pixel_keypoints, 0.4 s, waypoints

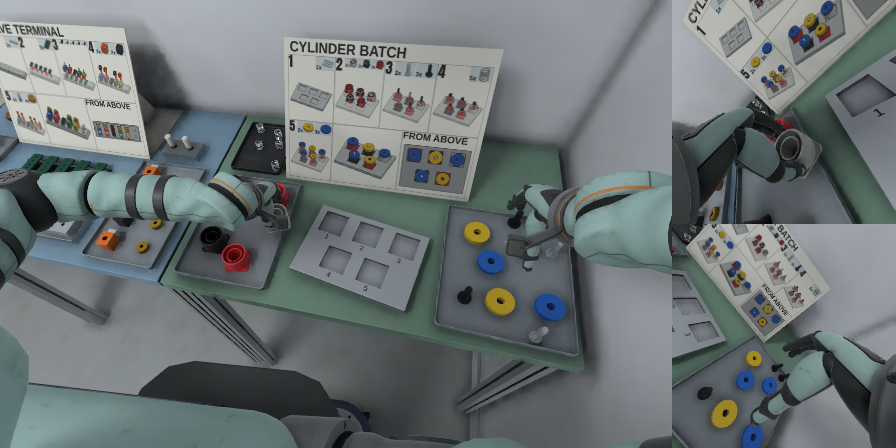R 265 13 516, 8 55 83, 11 -84 54, 81, tips 13 -10 103, 20 89 104, 5 90 105. L -128 -19 747, 8 54 84, -11 84 -53, 40, tips 13 -14 105, 17 -68 105, 3 -65 105. Base. Camera 661, -8 -55 -83

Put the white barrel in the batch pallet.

R721430501691559501679469501t500500500i500500500m500500500 L509440433507512450517485436t504460485i499528492m501515496 B500500500
